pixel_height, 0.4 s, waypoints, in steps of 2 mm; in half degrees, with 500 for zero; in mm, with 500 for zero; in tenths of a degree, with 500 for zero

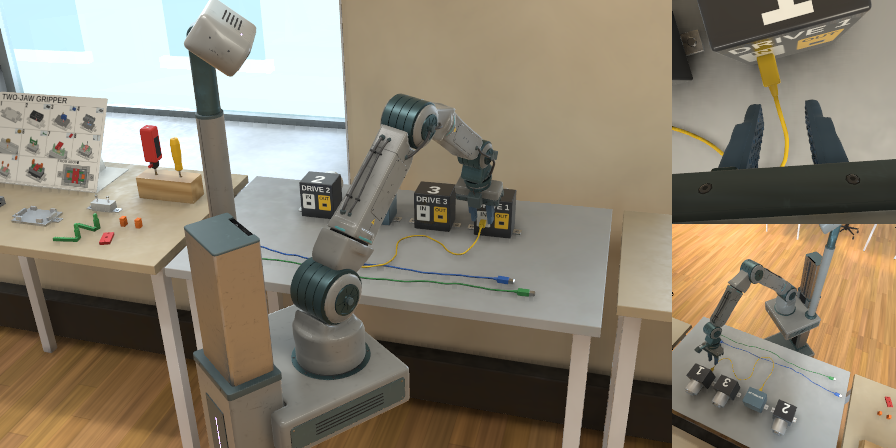R 326 980 1883, 15 94 30, 88 1 -47, 33. Base. Camera 1917, -3 46 89, 100 5 0

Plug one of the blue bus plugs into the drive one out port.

R485223472499551500500 B500500500
